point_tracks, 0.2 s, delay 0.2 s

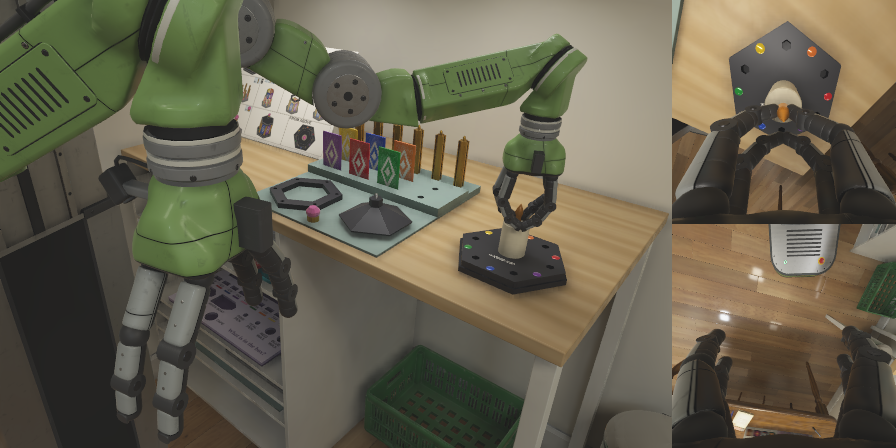R -92 96 410, -1 89 46, 45 -41 79, 126, tips 18 -74 147, 18 74 147, -18 74 147, -18 -74 147. L 314 -9 889, -2 88 48, 98 11 -17, 4, tips 18 8 145, 18 -12 144, -18 -5 145, -18 4 145. Base. Camera 501, 1 -89 -46
0: (200.9, 208.2, 0.354)
1: (148.9, 410.2, 0.352)
2: (269.0, 297.2, 0.468)
3: (0.018, -0.074, 0.147)
4: (0.018, 0.074, 0.147)
5: (-0.018, 0.074, 0.147)
6: (-0.018, -0.074, 0.147)
10: (533.5, 151.2, 0.832)
11: (527.0, 218.6, 0.887)
12: (512.4, 217.0, 0.891)
13: (0.018, 0.008, 0.145)
14: (0.018, -0.012, 0.144)
15: (-0.018, -0.005, 0.145)
16: (-0.018, 0.004, 0.145)
base: (0.000, 0.000, 0.000)

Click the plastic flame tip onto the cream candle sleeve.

0: (202.1, 208.6, 0.354)
1: (150.1, 410.6, 0.352)
2: (269.9, 297.5, 0.468)
10: (532.0, 158.9, 0.838)
11: (524.4, 225.3, 0.893)
12: (512.3, 224.0, 0.897)
13: (0.018, -0.022, 0.125)
14: (0.017, 0.030, 0.115)
15: (-0.018, 0.036, 0.110)
16: (-0.018, -0.037, 0.110)
